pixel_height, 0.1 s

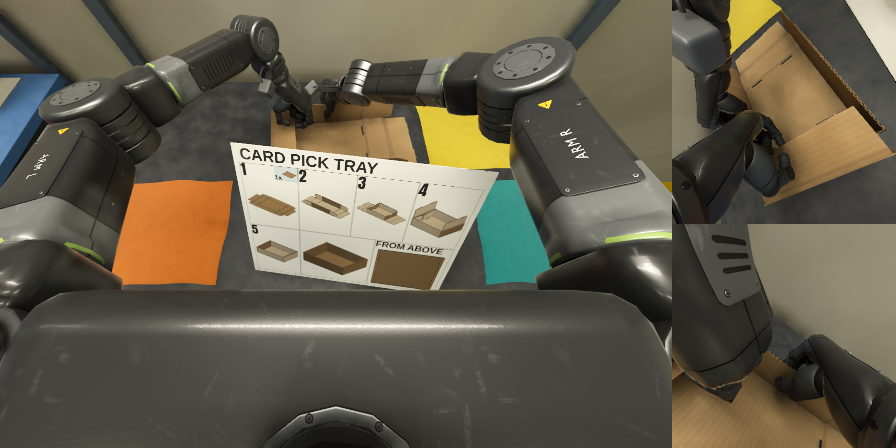R -30 537 586, -22 97 6, -26 -12 96, 0, tips 15 41 124, 20 54 125, 5 51 125, -12 49 120, -27 50 109. L -123 512 505, -33 94 -5, -93 -34 -16, 3, tips 17 -34 103, 18 -61 107, 6 -44 66, -10 -41 59, -21 -40 54. Base. Head 0 66. Camera 573, 0 92 39, 100 0 0

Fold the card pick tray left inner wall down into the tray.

R325113031500500499500t495528487i500480490m499493497r501495498l500500500 L290127058500500499501t501501502i500502500m500500503r500500503l500500501 B500500500
